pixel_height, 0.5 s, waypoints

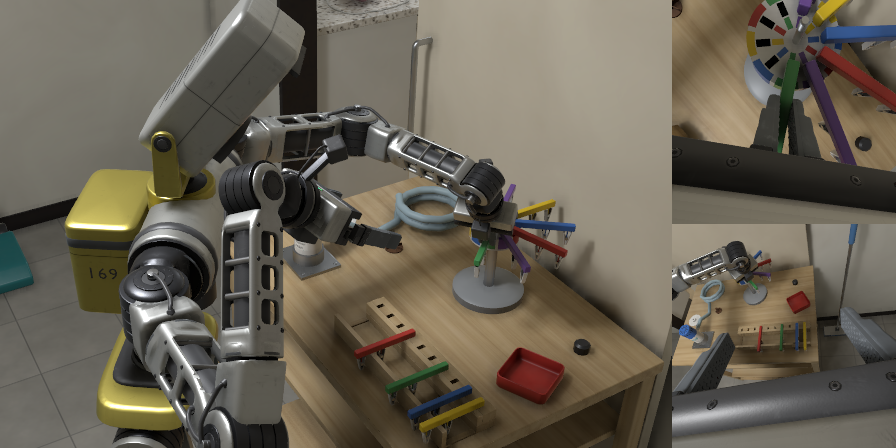R 38 690 1050, 63 55 55, 64 5 -77, 110. L 304 1048 1529, 18 87 46, 93 0 -36, 11. Base. Camera 1236, 0 55 83, 100 -1 0

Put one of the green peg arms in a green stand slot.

R360217546 L486239182500501500489 B500500500
